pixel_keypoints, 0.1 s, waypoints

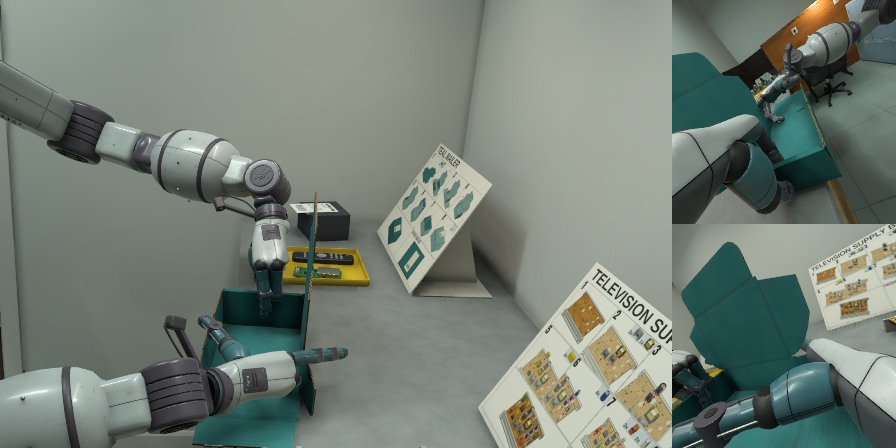R -111 242 1137, -5 22 97, 99 -8 7, 119, tips 110 -32 111, 39 179 118, 6 58 146. L -135 161 1331, -3 98 20, -25 -20 95, 0, tips 20 -43 152, 25 -69 151, 9 -58 76. Base. Camera 1439, 8 -95 -31

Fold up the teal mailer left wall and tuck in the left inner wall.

R428733508389739506469729508t501500500i508498501m499508506 L432546504428633503430638504t500499500i500499500m500501502 B499501500
